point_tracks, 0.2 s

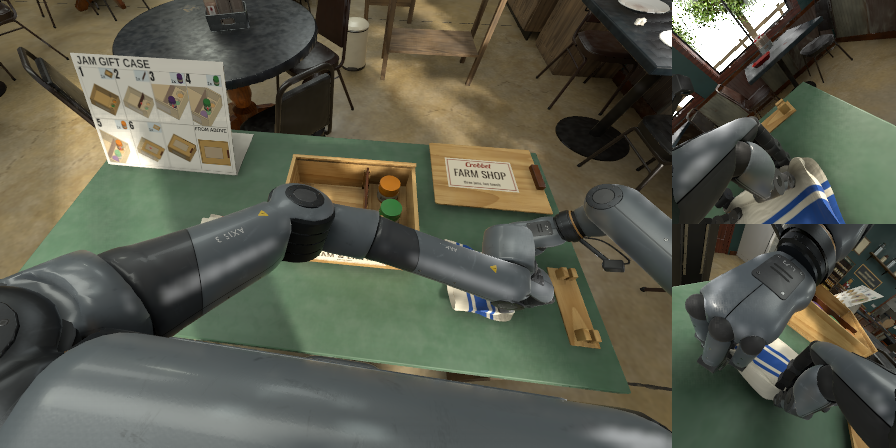R 406 83 648, 0 53 85, -99 -14 9, 0, tips 17 40 124, 24 54 124, 6 51 125, -13 41 58. L 390 172 595, 1 53 85, -99 -14 10, 0, tips 15 -33 123, 24 -50 125, 6 -48 124, -13 -41 57. Base. Head 8 58. Camera 626, 0 -53 -85
0: (533.2, 232.2, 0.547)
1: (506.7, 257.7, 0.647)
2: (498.0, 256.4, 0.649)
3: (0.017, 0.040, 0.124)
4: (0.024, 0.054, 0.124)
5: (0.006, 0.051, 0.125)
6: (-0.013, 0.041, 0.058)
10: (545.9, 282.0, 0.493)
11: (505.6, 299.5, 0.596)
12: (515.0, 301.0, 0.594)
13: (0.015, -0.033, 0.123)
14: (0.024, -0.050, 0.125)
15: (0.006, -0.048, 0.124)
16: (-0.013, -0.041, 0.057)
base: (0.000, 0.000, 0.000)
head: (0.139, 1.012)

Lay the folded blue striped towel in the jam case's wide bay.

0: (549.1, 219.5, 0.506)
1: (518.2, 248.8, 0.607)
2: (509.0, 247.5, 0.609)
3: (0.021, 0.073, 0.106)
4: (0.022, 0.038, 0.116)
5: (0.006, 0.034, 0.114)
6: (-0.013, 0.042, 0.057)
10: (564.9, 272.2, 0.452)
11: (517.6, 292.9, 0.555)
12: (527.7, 294.5, 0.553)
13: (0.021, -0.068, 0.108)
14: (0.022, -0.031, 0.115)
15: (0.006, -0.033, 0.115)
head: (0.137, 1.012)
